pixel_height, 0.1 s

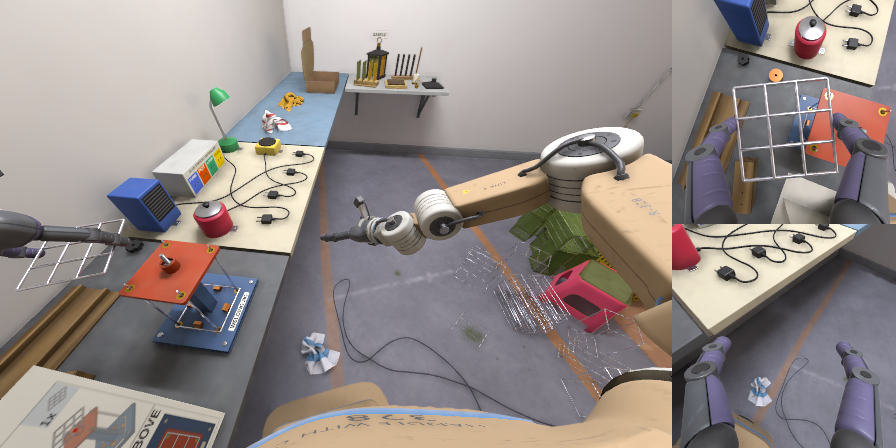R 27 475 446, -45 61 65, 82 0 57, 126, tips 0 -72 146, 0 71 147. L -425 291 228, -11 87 49, 98 1 21, 107, tips 0 63 146, 0 -61 147. Base. Camera 556, 0 72 69, 100 0 0

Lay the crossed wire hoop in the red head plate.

R344226081500500500501t500499500i500500500 L112242265500518499486t500491501i500515502 B500500500
